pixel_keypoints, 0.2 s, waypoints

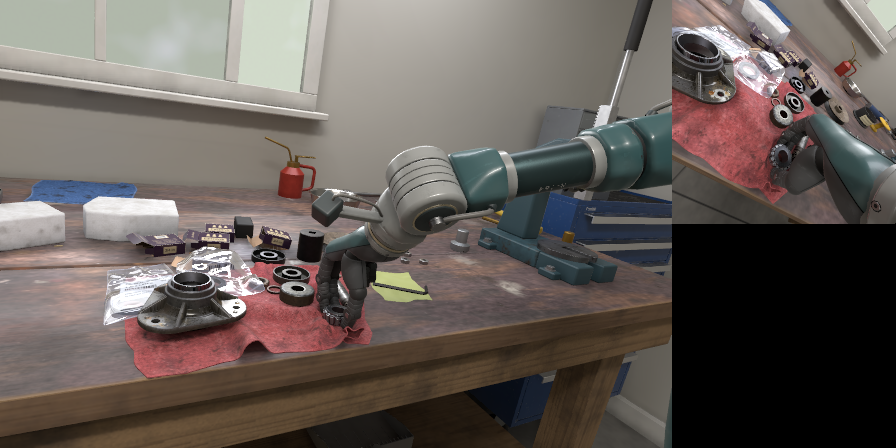R 4 118 593, -15 95 28, -44 -31 84, 32, tips 15 23 124, 24 71 125, 7 71 125, -10 42 56, -22 42 51. Camera 1147, 15 -95 -26

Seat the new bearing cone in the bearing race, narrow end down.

R516482488509621500496602480t502520495i499489498m500490497r500500500l501499501
